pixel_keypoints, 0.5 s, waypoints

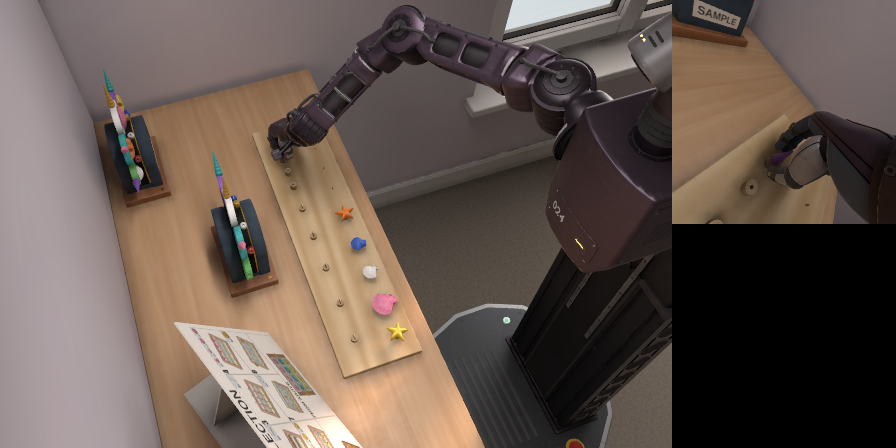R -120 -160 1499, -1 54 84, -57 -69 43, 22, tips 13 22 105, 20 57 105, 5 57 105, -8 34 55, -18 33 50. Base. Camera 1215, 0 -54 -84

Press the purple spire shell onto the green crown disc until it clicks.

R443340500450399502442386499t500506500i500495500m500493500r500500501l500500501 B500500500
